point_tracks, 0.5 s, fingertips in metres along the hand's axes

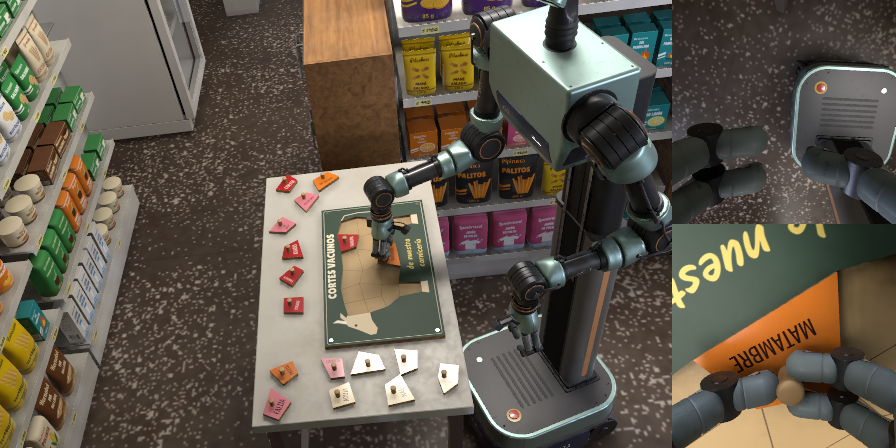R 146 87 2069, 13 74 66, -38 65 -65, 3, tips 0 -11 129, 12 9 130, -12 9 131. L 453 293 1730, 12 70 70, -33 -64 70, 18, tips 0 18 129, 12 -17 131, -12 -17 131. Base. Camera 2375, -12 -70 -70
0: (381.4, 222.4, 1.989)
1: (386.1, 249.9, 2.076)
2: (383.5, 255.1, 2.061)
3 thumb: (0.000, -0.011, 0.129)
4 index: (0.012, 0.009, 0.130)
5 middle: (-0.012, 0.009, 0.131)
10: (522.7, 312.0, 1.646)
11: (515.5, 336.3, 1.743)
12: (523.4, 347.9, 1.717)
13 thumb: (0.000, 0.018, 0.129)
14 index: (0.012, -0.017, 0.131)
15 middle: (-0.012, -0.017, 0.131)
base: (0.000, 0.000, 0.000)

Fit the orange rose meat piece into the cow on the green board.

0: (381.4, 222.9, 1.990)
1: (386.8, 249.1, 2.080)
2: (382.9, 256.9, 2.058)
3 thumb: (0.000, -0.016, 0.129)
4 index: (0.012, 0.015, 0.130)
5 middle: (-0.012, 0.015, 0.130)
10: (522.7, 312.0, 1.646)
11: (515.4, 336.3, 1.743)
12: (523.5, 348.0, 1.717)
